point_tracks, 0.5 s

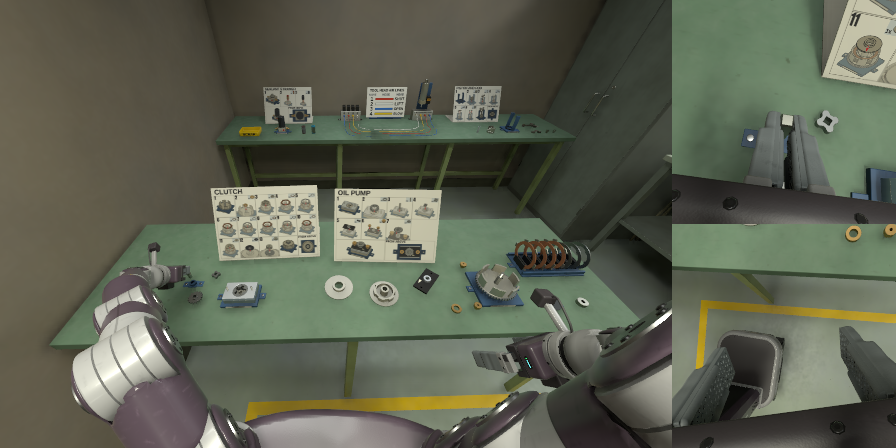R 335 258 508, -17 41 89, 96 -15 25, 94. L -541 165 893, -2 6 100, 100 -2 2, 9. Base. Camera 1663, 0 -75 -66
0: (557.4, 353.7, 0.400)
1: (477.4, 358.5, 0.494)
2: (522.2, 343.1, 0.522)
10: (160.4, 274.2, 0.773)
11: (187.2, 269.2, 0.893)
12: (178.9, 269.4, 0.892)
base: (0.000, 0.000, 0.000)

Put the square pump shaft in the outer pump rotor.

0: (558.0, 354.0, 0.400)
1: (477.8, 358.7, 0.493)
2: (522.5, 343.3, 0.522)
10: (182.0, 275.2, 0.739)
11: (206.7, 270.2, 0.859)
12: (198.9, 270.4, 0.859)
